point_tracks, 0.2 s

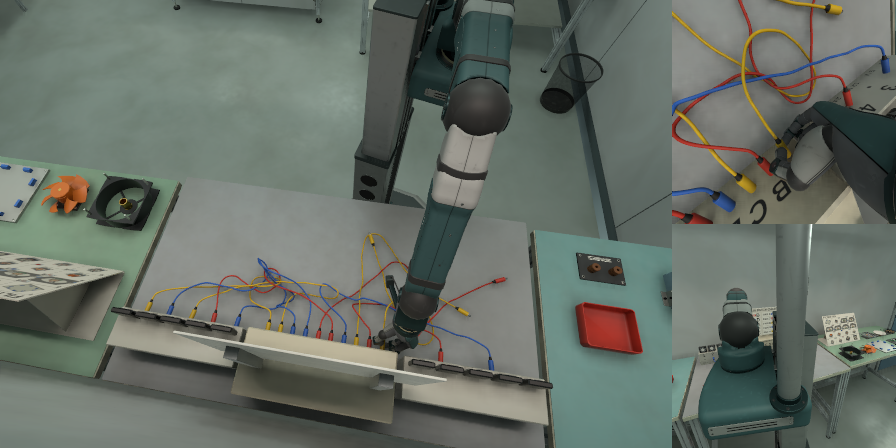R 109 304 852, -66 56 50, 75 43 50, 1, tips 19 35 105, 19 57 108, 7 45 63. Base. Camera 943, -1 -44 -90
0: (417.3, 326.3, 0.791)
1: (376.4, 345.4, 0.846)
2: (382.2, 347.6, 0.857)
3: (0.019, 0.035, 0.105)
4: (0.019, 0.057, 0.108)
5: (0.007, 0.045, 0.063)
base: (0.000, 0.000, 0.000)

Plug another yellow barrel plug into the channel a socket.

0: (416.8, 329.4, 0.787)
1: (376.1, 348.8, 0.842)
2: (381.7, 350.8, 0.852)
3: (0.019, 0.048, 0.098)
4: (0.021, 0.042, 0.099)
